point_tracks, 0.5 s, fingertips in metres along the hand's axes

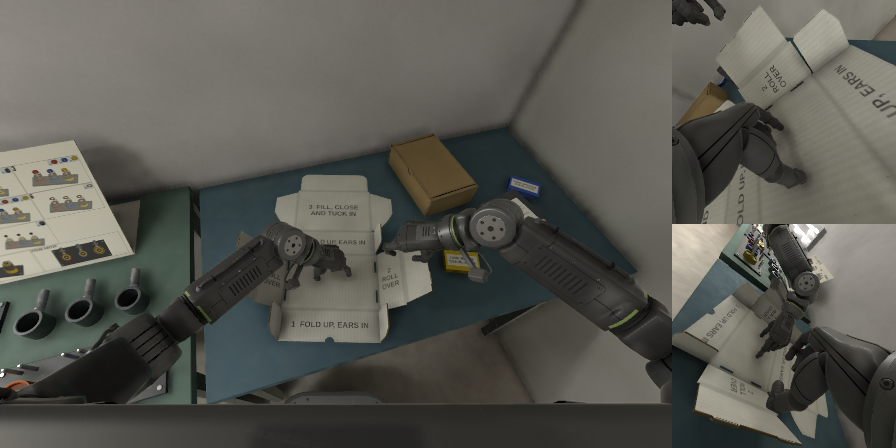R 140 69 623, -11 47 87, -97 -23 0, 20, tips 14 17 91, 14 62 91, 5 36 63, -8 34 55, -18 33 50. L -9 130 741, -1 56 83, -99 12 -9, 43, tips 12 -3 105, 13 -81 105, 5 -36 63, -8 -34 55, -18 -33 50. Base. Head 0 56. Camera 703, 0 -56 -83
0: (423.3, 230.3, 0.518)
1: (411.2, 258.3, 0.623)
2: (392.8, 254.0, 0.623)
3 thumb: (0.014, 0.017, 0.091)
4 index: (0.014, 0.062, 0.091)
5 middle: (0.005, 0.036, 0.063)
6 ring: (-0.008, 0.034, 0.055)
7 little: (-0.018, 0.033, 0.050)
10: (331.3, 251.9, 0.642)
11: (318.9, 276.9, 0.738)
12: (343.8, 273.4, 0.744)
13 thumb: (0.012, -0.003, 0.105)
14 index: (0.013, -0.081, 0.105)
15 middle: (0.005, -0.036, 0.063)
16 ring: (-0.008, -0.034, 0.055)
17 little: (-0.018, -0.033, 0.050)
base: (0.000, 0.000, 0.000)
head: (-0.002, 0.978)

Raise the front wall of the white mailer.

0: (403.2, 318.2, 0.486)
1: (398.5, 311.6, 0.604)
2: (379.5, 307.5, 0.605)
3 thumb: (0.014, 0.017, 0.090)
10: (349.2, 231.8, 0.636)
11: (332.2, 263.9, 0.725)
12: (362.4, 258.3, 0.735)
13 thumb: (0.013, 0.008, 0.104)
14 index: (0.013, -0.086, 0.104)
15 middle: (0.005, -0.037, 0.062)
16 ring: (-0.009, -0.034, 0.055)
17 little: (-0.018, -0.033, 0.049)
